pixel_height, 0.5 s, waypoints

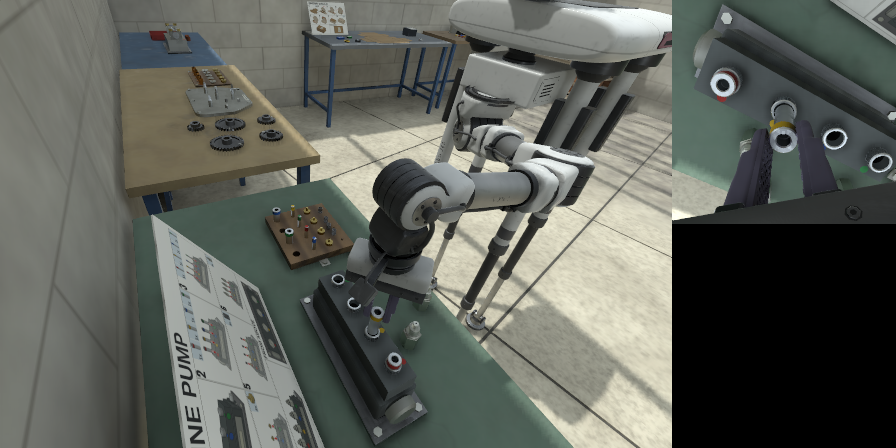R 100 421 299, 1 100 0, -94 1 34, 21. Base. Camera 596, 5 64 77, 100 -8 0

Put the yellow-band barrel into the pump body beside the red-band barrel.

R373324134500500500492
